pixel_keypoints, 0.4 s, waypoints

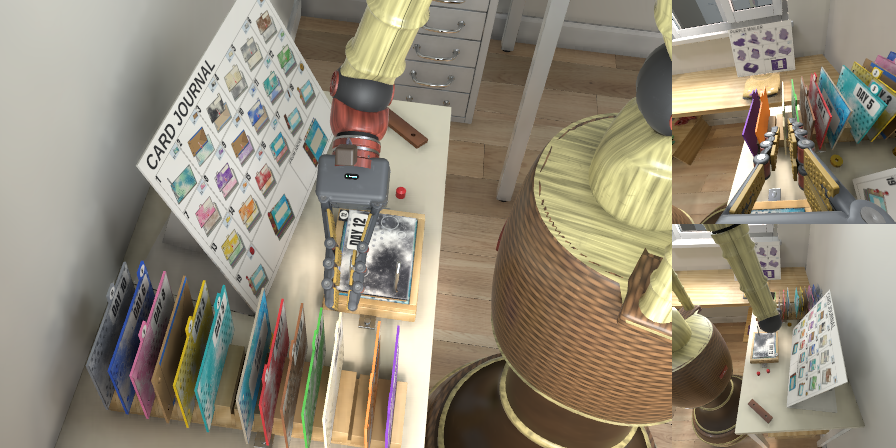R 9 91 1159, -9 98 -16, -99 -7 12, 13. Camera 1876, 5 -64 -77

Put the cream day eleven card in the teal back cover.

R512500497517639496491636497
